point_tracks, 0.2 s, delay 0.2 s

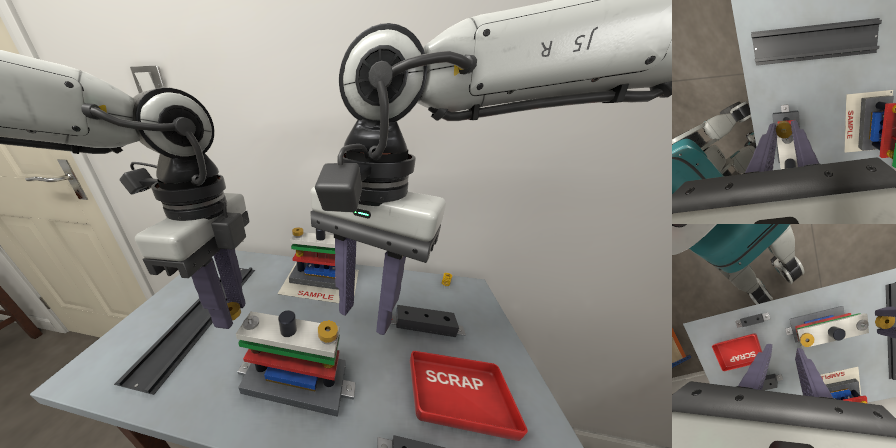R 38 116 297, 0 89 45, -84 -24 49, 44. L -163 131 342, 1 89 46, 14 -45 88, 27. Base. Camera 433, 0 -89 -45
0: (369.6, 231.1, 0.243)
1: (386.5, 321.5, 0.282)
2: (343.2, 300.5, 0.313)
10: (207.8, 241.6, 0.287)
11: (236.7, 297.1, 0.363)
12: (219.4, 321.4, 0.321)
base: (0.000, 0.000, 0.000)

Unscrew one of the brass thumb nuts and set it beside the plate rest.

0: (324.9, 250.9, 0.266)
1: (345.8, 332.1, 0.304)
2: (309.2, 311.4, 0.336)
10: (182.2, 295.1, 0.330)
11: (207.5, 341.8, 0.393)
12: (199.8, 352.8, 0.376)
